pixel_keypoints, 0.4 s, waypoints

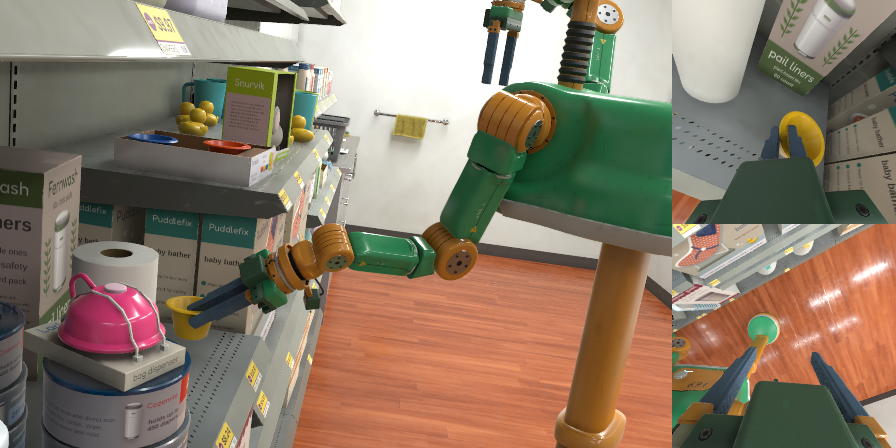R 325 -295 1449, -12 97 23, 56 -12 82, 80. L -205 134 1054, -88 44 20, -22 -73 64, 12. Camera 478, 13 -97 -23

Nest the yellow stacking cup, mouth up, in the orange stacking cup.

R668192500648281500666284500 L461429521393491500399508503
